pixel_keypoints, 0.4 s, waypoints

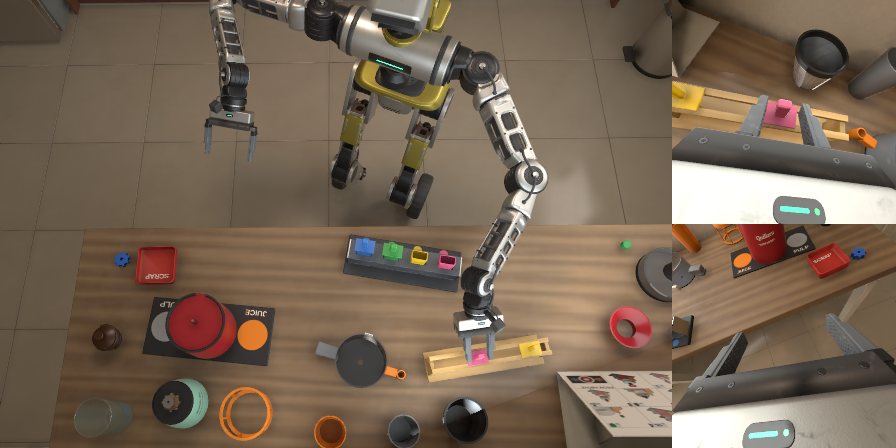R -294 -194 1450, -15 93 32, -98 -19 8, 110. L 361 330 1330, 12 93 35, -99 14 -4, 44. Base. Camera 2288, -1 -34 -94

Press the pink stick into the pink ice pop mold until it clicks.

L640637503629701502653696502 B500500500
